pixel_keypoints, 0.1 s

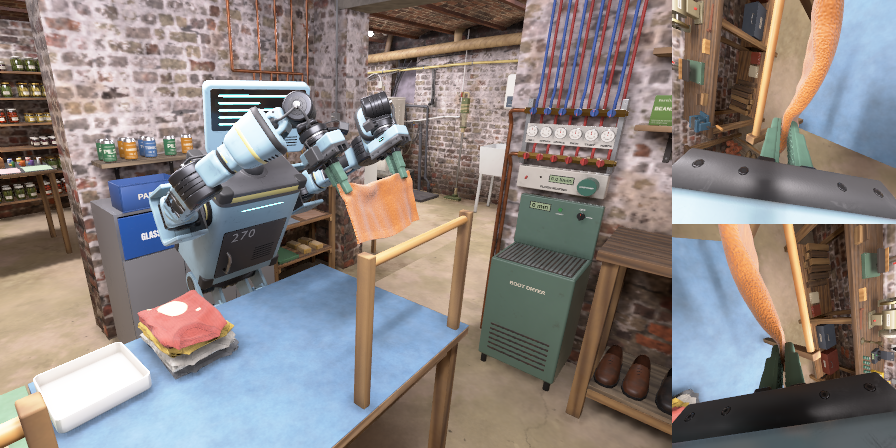R 20 -78 880, 49 87 -1, 60 -35 -72, 5. L 170 -128 1029, 29 93 -20, -60 34 72, 11. Base. Camera 1478, 1 -95 -32

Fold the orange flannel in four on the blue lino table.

R479381510498453516503450522 L545369508553432513559429518 B500500500
